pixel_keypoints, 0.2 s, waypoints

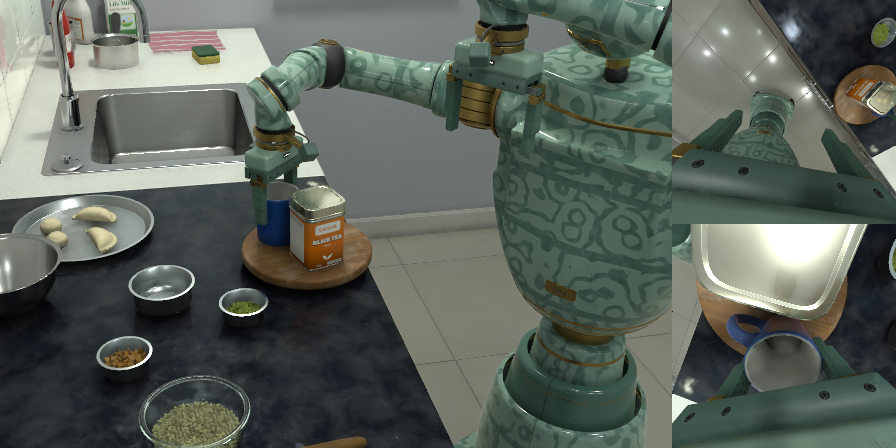R -106 -29 1384, -2 88 48, -52 40 -75, 76. L 213 -127 1095, -2 87 48, -75 -33 57, 110. Camera 736, 2 -87 -48

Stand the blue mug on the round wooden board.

R438382501454462499425490504 L661236500
